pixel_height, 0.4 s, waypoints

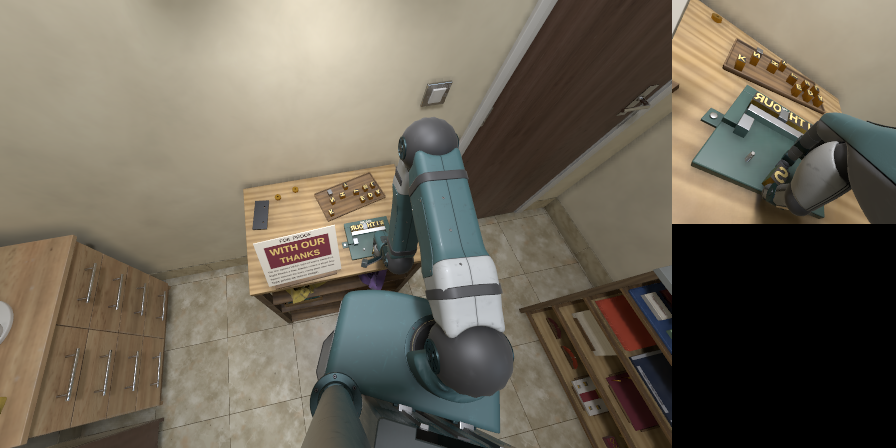R 142 921 358, -10 100 -1, 3 1 100, 8, tips 16 30 124, 15 63 125, 7 44 65. Base. Head 14 63. Camera 950, 0 89 45, 100 0 0

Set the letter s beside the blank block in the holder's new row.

R374249027502465477492t499509498i501492498m500501498 B500500500 E499500
